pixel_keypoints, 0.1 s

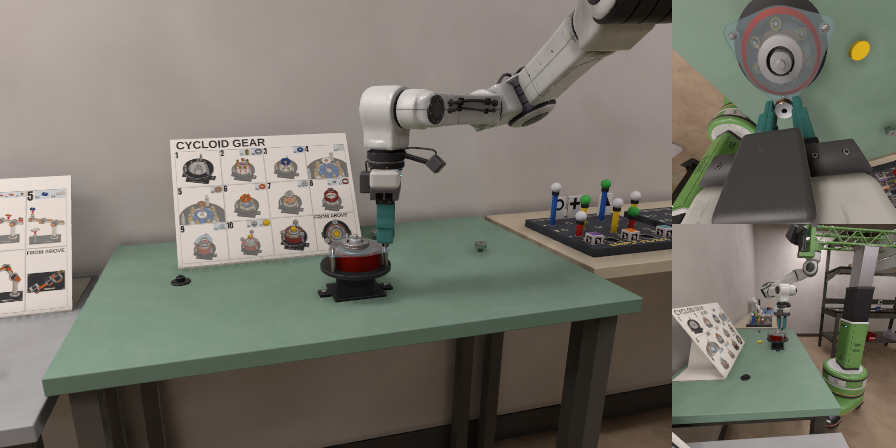R 91 18 909, 2 96 27, 17 -27 95, 25. Base. Camera 389, -1 -96 -28

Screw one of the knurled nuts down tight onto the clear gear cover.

R549416501546516516550511486 B500500500
